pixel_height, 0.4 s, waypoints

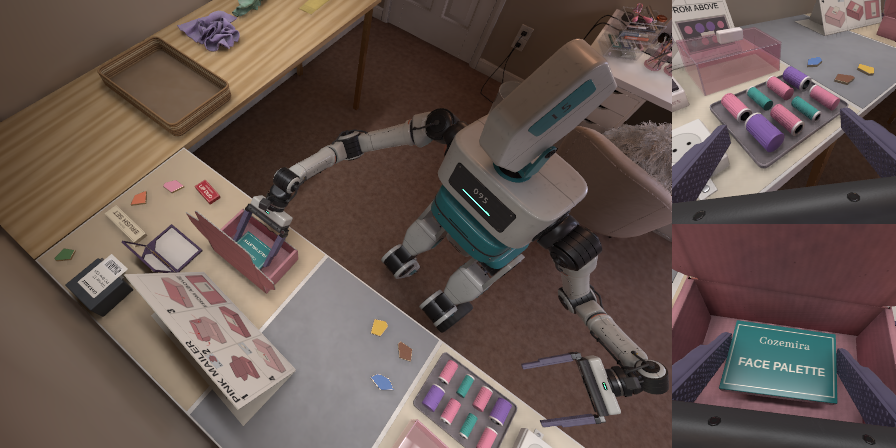R -204 1082 485, -43 72 -55, -79 0 62, 119. L 575 1024 73, -89 43 -12, -23 -20 95, 128. Base. Camera 1132, 5 88 48, 100 -6 0

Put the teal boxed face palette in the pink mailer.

R252253022500500501509 L535393108
